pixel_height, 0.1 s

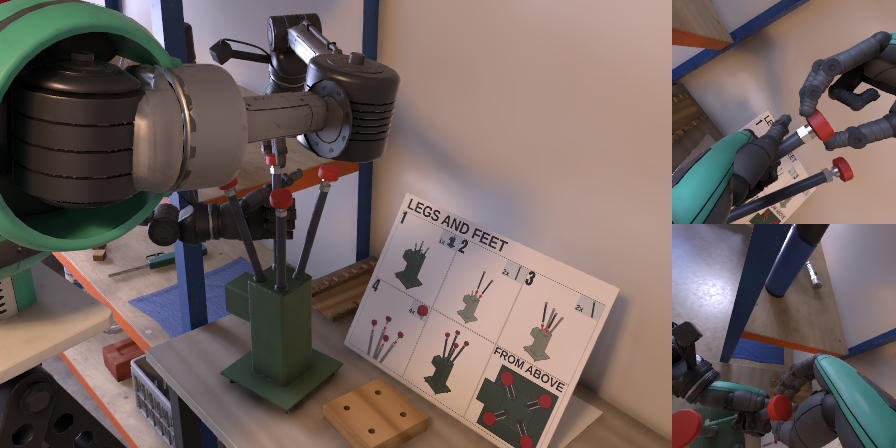R -89 507 1143, 1 98 -22, -21 21 95, 24, tips 10 27 124, 24 65 125, 7 66 125, -9 40 59, -21 41 53. L -42 580 1096, 87 -16 -47, -50 -18 -85, 0, tips 62 -98 78, 23 -43 55, 5 -44 53, -13 -43 52, -28 -41 58. Base. Camera 897, 1 48 88, 100 -1 0

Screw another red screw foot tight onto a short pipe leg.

R274155390502557488486t510506499i499500500m499497499r500500499l500500499 L303212315501499503500t503503502i500498501m500498500r500499498l500500499 B500500500
